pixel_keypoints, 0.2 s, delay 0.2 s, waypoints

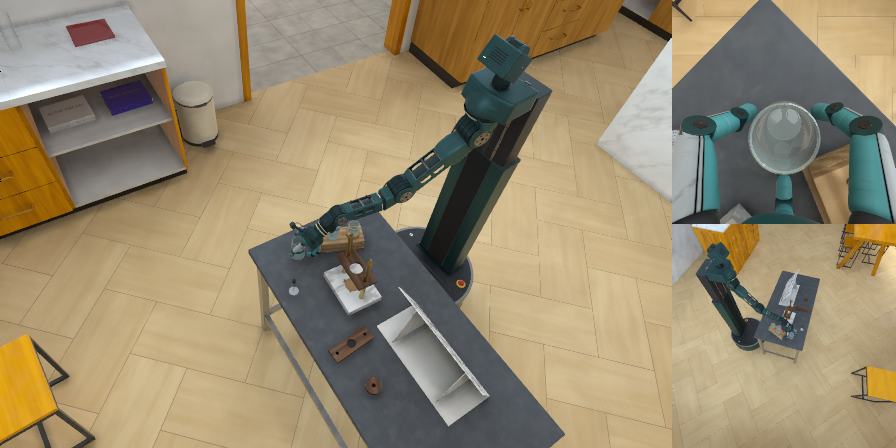R -149 101 1918, -50 45 74, 61 -43 67, 73, tips 0 -45 153, 39 22 153, -39 22 153. Base. Camera 1640, 9 -60 -79

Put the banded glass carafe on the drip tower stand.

R476517501456543504468530498t500506500i494497500m506497500
